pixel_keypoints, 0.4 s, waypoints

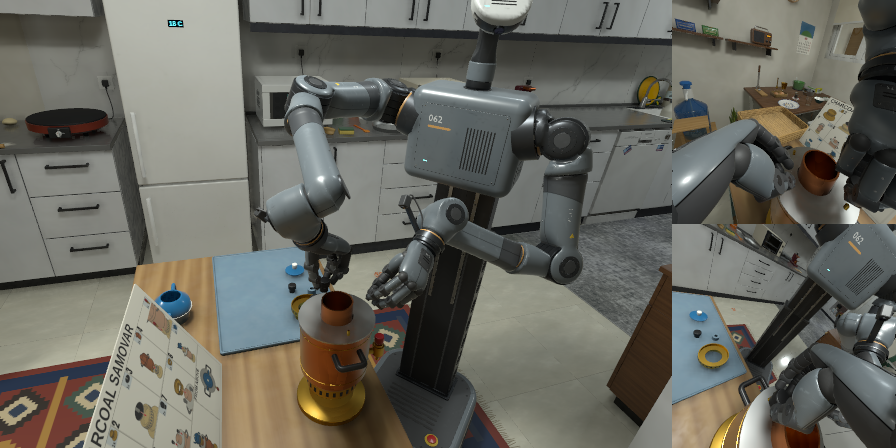R -24 113 839, -6 88 47, 69 -30 66, 18, tips 17 28 124, 25 62 125, 6 63 124, -13 41 60. L 77 138 811, -74 60 31, -1 -47 88, 4, tips 16 -36 124, 24 -57 124, 6 -57 125, -13 -41 66. Base. Camera 781, 5 -88 -47

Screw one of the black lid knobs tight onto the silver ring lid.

R490503501482584502493575498t501502500i500497499m500500500r500499503 L585551500537594504538609497t500500500i500500500m500500500r500500499 B500500499
